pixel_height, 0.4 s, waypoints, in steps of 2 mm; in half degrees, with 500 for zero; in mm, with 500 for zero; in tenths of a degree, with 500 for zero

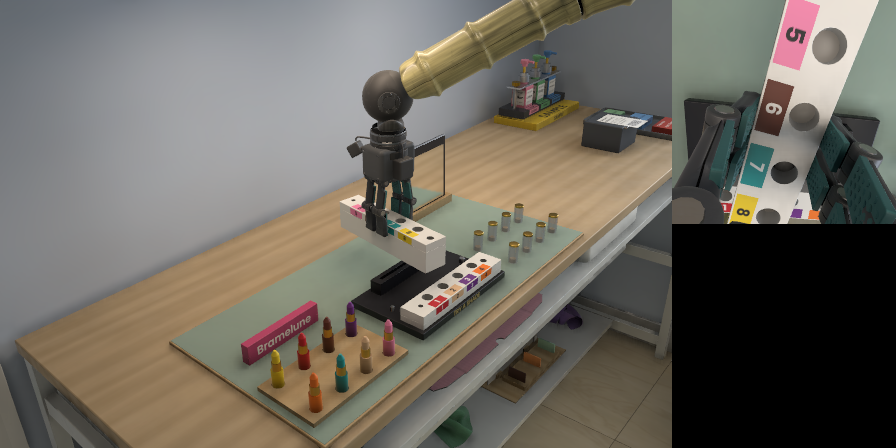R 74 525 1080, 0 100 0, 80 0 59, 48. Base. Camera 1519, -2 44 90, 100 5 0

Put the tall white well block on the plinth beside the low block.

R401220499500435501490
